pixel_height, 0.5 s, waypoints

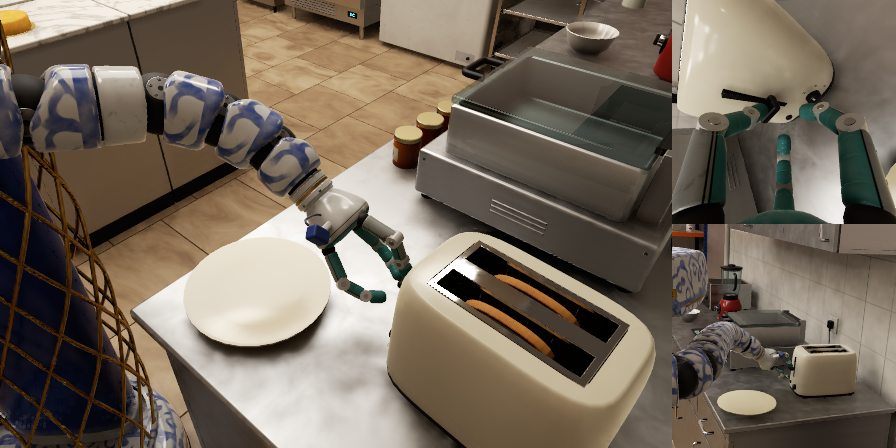R 76 504 479, 68 57 -46, -48 82 32, 41, tips 0 -29 147, 25 14 147, -25 14 147. Camera 606, 0 65 76, 100 0 0

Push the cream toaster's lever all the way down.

R389285086500500500501t500500500i500500500m500500500
